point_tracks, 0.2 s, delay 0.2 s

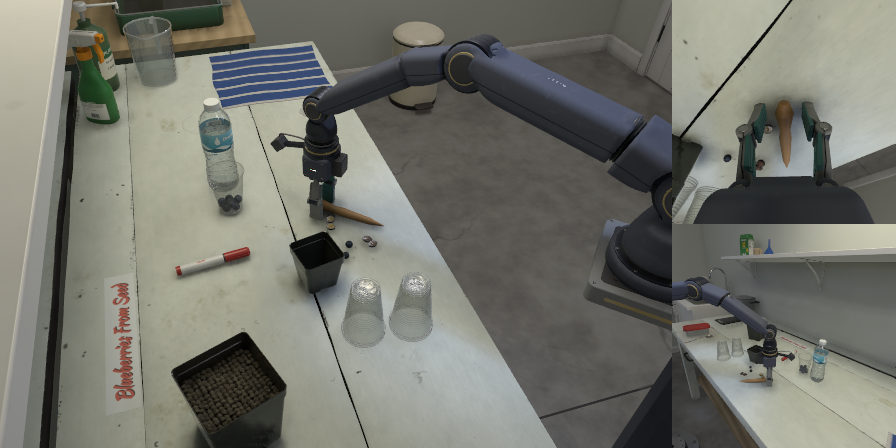R -27 -40 1171, 0 74 67, 41 -61 68, 46. Camera 771, 0 -74 -67
0: (320.9, 154.1, 1.090)
1: (314.5, 212.9, 1.148)
2: (328.4, 193.6, 1.193)

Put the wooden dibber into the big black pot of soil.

0: (320.9, 154.0, 1.090)
1: (319.4, 206.0, 1.164)
2: (323.7, 200.1, 1.177)
